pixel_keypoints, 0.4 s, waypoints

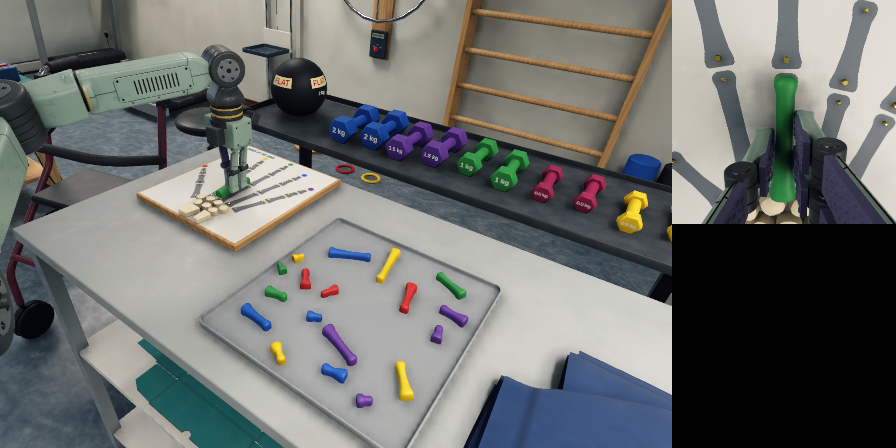R -226 -96 955, -5 83 56, 83 35 -45, 13. Base. Camera 511, 5 -83 -55

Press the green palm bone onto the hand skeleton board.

R393363506394438502401442508 B500500500
